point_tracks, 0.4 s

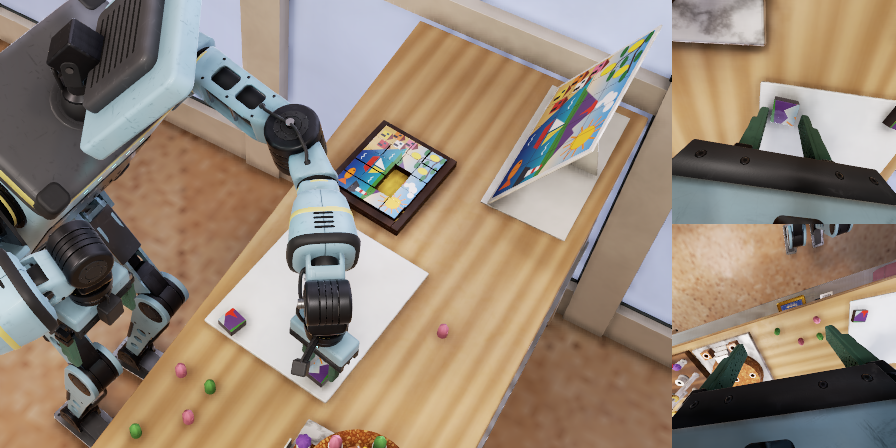R -356 161 1529, -5 58 81, 57 -66 50, 110. L -25 240 1713, -6 58 82, -76 -55 34, 43. Base. Camera 1579, 5 -58 -81
0: (89.1, 287.1, 1.431)
1: (71.3, 359.5, 1.496)
2: (129.5, 298.9, 1.561)
10: (323.9, 329.4, 1.615)
11: (306.7, 352.8, 1.723)
12: (334.6, 375.0, 1.702)
base: (0.000, 0.000, 0.000)

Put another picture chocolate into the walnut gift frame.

0: (89.1, 287.2, 1.431)
1: (71.3, 359.6, 1.496)
2: (129.5, 299.0, 1.561)
10: (323.3, 333.6, 1.625)
11: (306.4, 356.5, 1.734)
12: (333.9, 378.8, 1.712)
